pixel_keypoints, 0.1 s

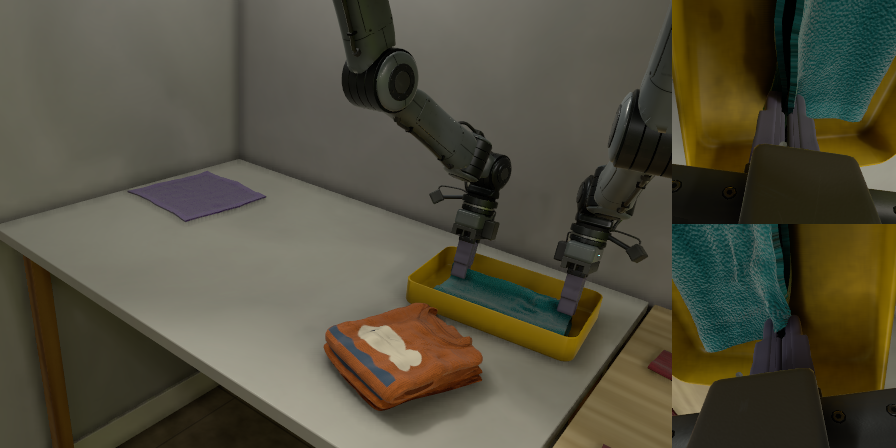R 425 152 1154, -23 96 15, 53 -1 85, 5. L 251 94 1261, -23 96 15, -52 0 -85, 6. Base. Camera 612, 6 -91 -40

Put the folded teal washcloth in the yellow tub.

R748530501726625496731622507 L639484501619571496626569506 B500500500
